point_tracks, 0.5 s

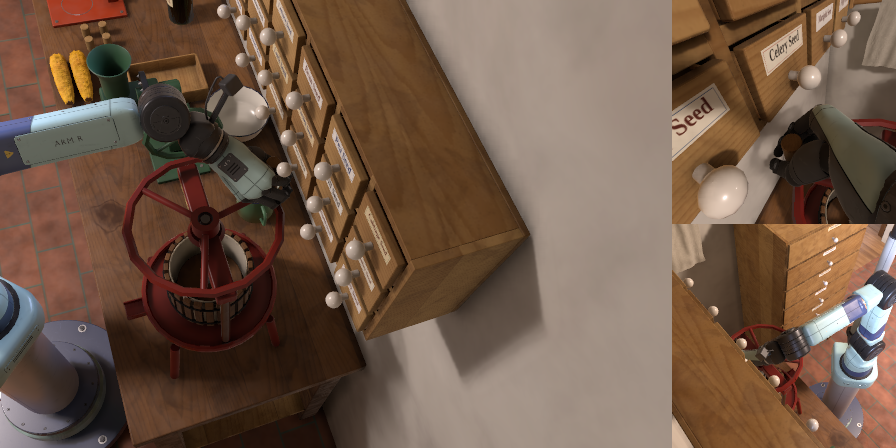R -90 -86 1084, 47 1 88, 54 79 -30, 6, tips 17 33 125, 20 47 121, 4 60 125, -13 67 122, -19 38 96. Camera 2175, 15 -44 -88
0: (241.6, 167.4, 0.978)
1: (279.5, 167.9, 1.088)
2: (287.2, 179.3, 1.080)
3: (0.017, 0.033, 0.125)
4: (0.020, 0.047, 0.121)
5: (0.004, 0.060, 0.125)
6: (-0.013, 0.067, 0.122)
7: (-0.019, 0.038, 0.096)

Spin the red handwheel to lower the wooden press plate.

0: (232.7, 234.1, 0.925)
1: (281.2, 238.8, 1.028)
2: (285.1, 250.8, 1.019)
3: (0.016, 0.037, 0.124)
7: (-0.020, 0.041, 0.097)
